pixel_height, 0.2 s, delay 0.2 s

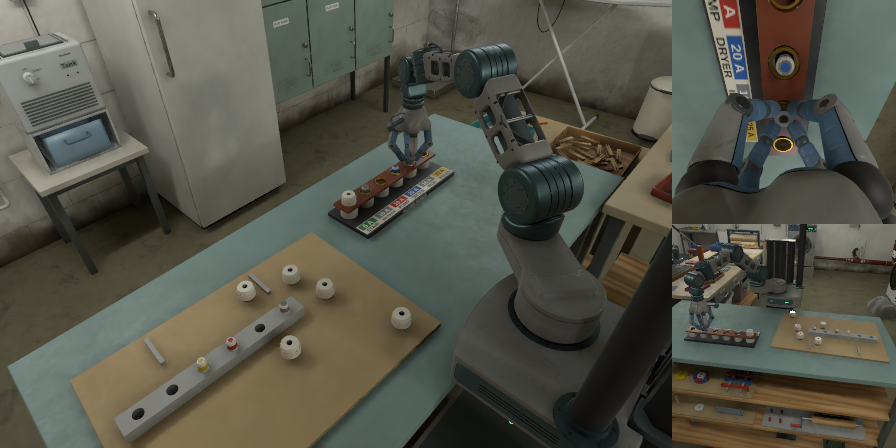R 187 693 1146, 0 100 0, -2 0 100, 20, tips 0 -20 157, 19 0 157, 0 19 157, -19 0 157. Base. Camera 771, -3 64 77, 100 4 0

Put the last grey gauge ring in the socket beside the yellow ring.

R408157072500500500485t500507497i487500494m500488494r513500494 B500500500
